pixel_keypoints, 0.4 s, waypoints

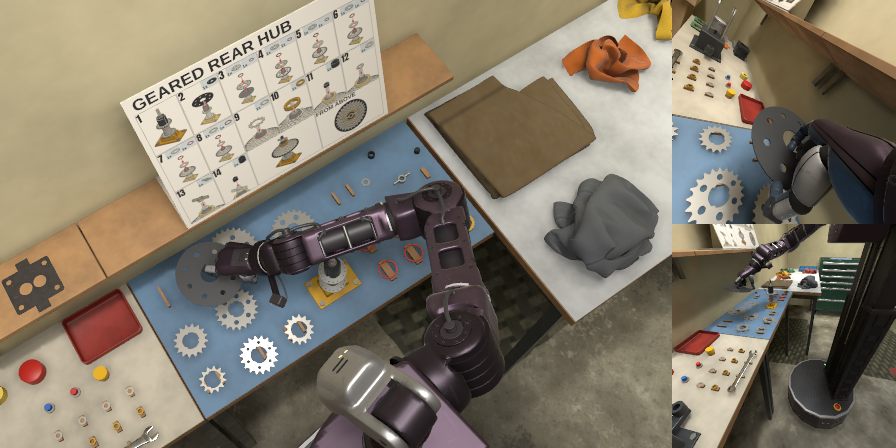R -204 104 1382, -20 36 91, -97 -21 -13, 26, tips 13 13 91, 14 66 91, 5 37 58, -8 35 51, -18 34 46. Base. Camera 2256, -1 -40 -92

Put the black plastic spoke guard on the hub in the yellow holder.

R500544466486576468466568463t500502499i500497499m500500500r500500500l500500500 B500500500
